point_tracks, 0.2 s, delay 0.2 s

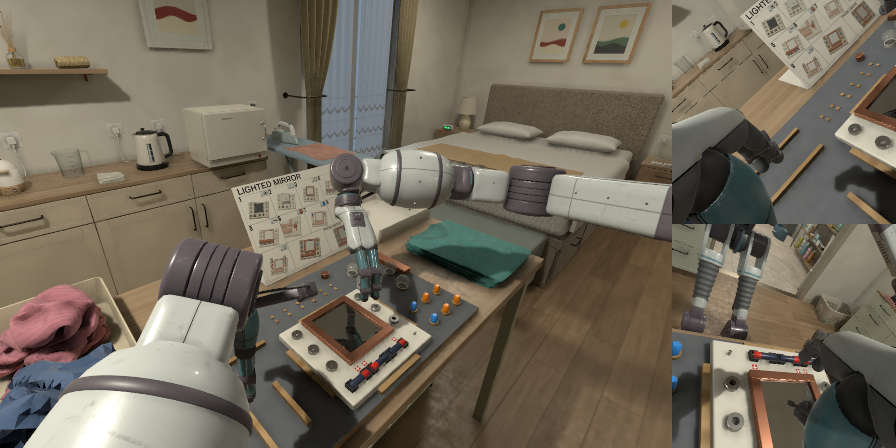R 59 125 825, -3 90 43, 17 43 -89, 119, tips 21 -43 131, 30 159 131, 6 160 132. L -154 209 541, -2 90 44, 40 41 -82, 119, tips 21 12 152, 30 -128 154, 6 -128 154. Base. Camera 599, 2 -90 -44
0: (362.1, 230.2, 0.774)
1: (353.1, 259.2, 0.887)
2: (366.3, 291.1, 0.764)
3: (0.021, -0.043, 0.131)
4: (0.030, 0.159, 0.131)
5: (0.006, 0.160, 0.132)
10: (230.6, 292.7, 0.489)
11: (246.8, 388.1, 0.484)
12: (232.7, 324.6, 0.598)
13: (0.021, 0.012, 0.152)
14: (0.030, -0.128, 0.154)
15: (0.006, -0.128, 0.154)
base: (0.000, 0.000, 0.000)

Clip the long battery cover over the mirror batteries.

0: (362.9, 228.0, 0.787)
1: (355.4, 256.7, 0.901)
2: (365.4, 287.9, 0.776)
3: (0.021, -0.025, 0.144)
4: (0.030, 0.143, 0.145)
5: (0.006, 0.143, 0.147)
10: (230.6, 292.7, 0.489)
11: (246.7, 388.1, 0.484)
12: (232.7, 324.6, 0.598)
13: (0.022, 0.012, 0.152)
